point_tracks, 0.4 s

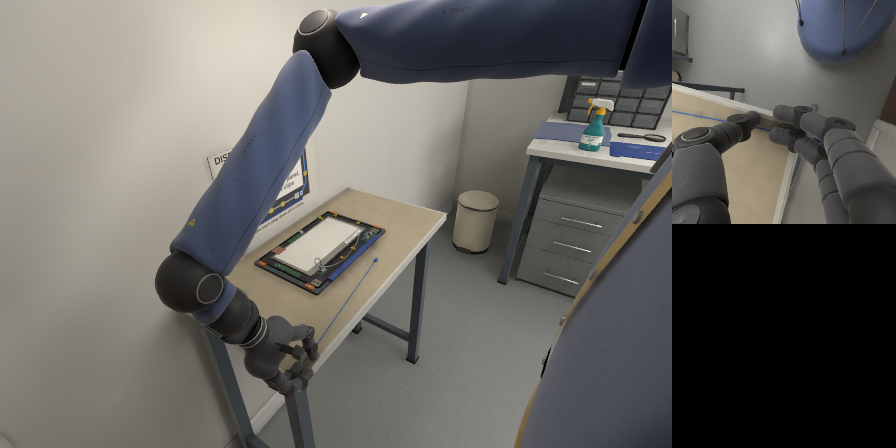R -70 310 723, 40 65 64, -42 75 -51, 13, tips 0 -42 176, 15 -4 167, -15 -9 164. Base. Camera 1468, -5 -85 -52
0: (271.6, 347.8, 0.646)
1: (305.0, 364.4, 0.731)
2: (297.6, 380.0, 0.714)
3: (0.000, -0.042, 0.176)
4: (0.015, -0.004, 0.167)
5: (-0.015, -0.009, 0.164)
base: (0.000, 0.000, 0.000)

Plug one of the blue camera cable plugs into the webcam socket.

0: (271.5, 346.9, 0.645)
1: (306.1, 361.5, 0.733)
2: (296.6, 381.3, 0.711)
3: (0.000, -0.042, 0.177)
4: (0.015, -0.004, 0.168)
5: (-0.015, 0.011, 0.174)
